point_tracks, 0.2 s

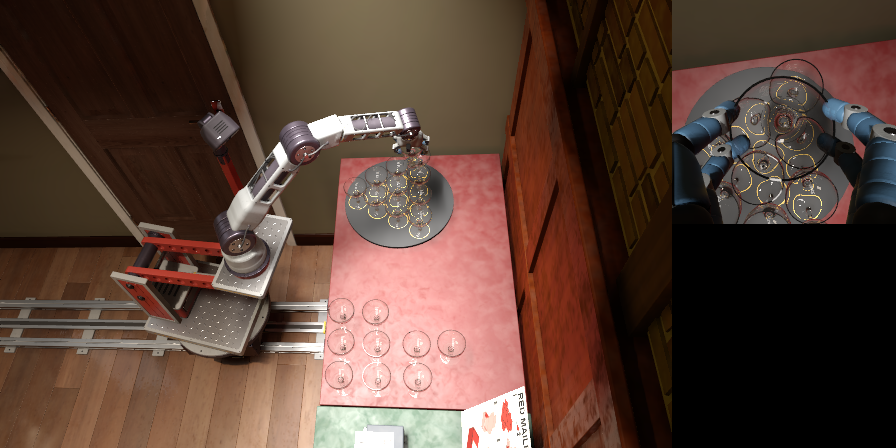R 284 -287 2129, 19 20 96, 97 8 -21, 74, tips 18 -48 147, 18 43 146, -18 40 146, -18 -43 146. Base. Camera 1852, -13 -55 -82
0: (408.7, 135.3, 2.014)
1: (398.3, 145.8, 2.139)
2: (423.6, 147.1, 2.120)
3: (0.018, -0.048, 0.147)
4: (0.018, 0.043, 0.146)
5: (-0.018, 0.040, 0.146)
6: (-0.018, -0.043, 0.146)
base: (0.000, 0.000, 0.000)

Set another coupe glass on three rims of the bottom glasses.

0: (408.8, 135.5, 2.015)
1: (397.8, 146.0, 2.141)
2: (424.1, 147.3, 2.120)
3: (0.018, -0.050, 0.147)
4: (0.018, 0.046, 0.147)
5: (-0.018, 0.043, 0.146)
6: (-0.018, -0.045, 0.146)
